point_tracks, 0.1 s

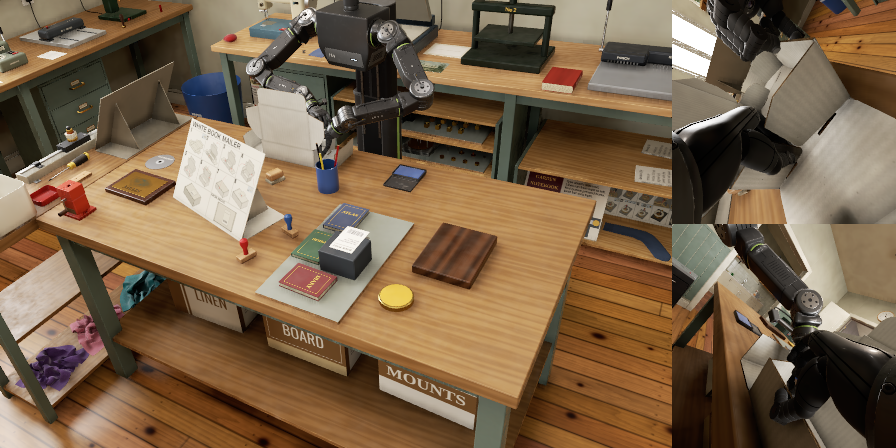R -30 -372 2387, 33 94 7, 34 -5 -94, 25, tips 9 15 89, 13 68 91, 5 37 63, -8 34 56, -18 33 50. L -61 -271 2331, -17 91 38, 84 34 -43, 0, tips 12 -33 104, 17 -43 106, 3 -42 104, -10 -41 102, -21 -40 91. Base. Camera 1155, -7 -81 -58
0: (317.7, 101.8, 2.379)
1: (325.7, 131.5, 2.408)
2: (329.3, 129.3, 2.366)
3: (0.009, 0.015, 0.089)
4: (0.013, 0.068, 0.091)
5: (0.005, 0.037, 0.063)
6: (-0.008, 0.034, 0.056)
7: (-0.018, 0.033, 0.050)
10: (324.6, 124.1, 2.285)
11: (321.7, 154.6, 2.326)
12: (317.5, 153.2, 2.335)
13: (0.012, -0.033, 0.104)
14: (0.017, -0.043, 0.106)
15: (0.003, -0.042, 0.104)
16: (-0.010, -0.041, 0.102)
17: (-0.021, -0.040, 0.091)
base: (0.000, 0.000, 0.000)

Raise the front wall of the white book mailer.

0: (313.1, 104.0, 2.373)
1: (322.8, 133.4, 2.392)
2: (326.3, 130.1, 2.351)
3: (0.007, 0.014, 0.089)
6: (-0.008, 0.034, 0.055)
7: (-0.017, 0.033, 0.050)
10: (324.6, 124.4, 2.287)
11: (321.8, 154.9, 2.329)
12: (317.6, 153.4, 2.337)
13: (0.017, -0.061, 0.089)
14: (0.015, -0.017, 0.091)
15: (0.004, -0.037, 0.101)
16: (-0.010, -0.039, 0.100)
17: (-0.021, -0.039, 0.091)
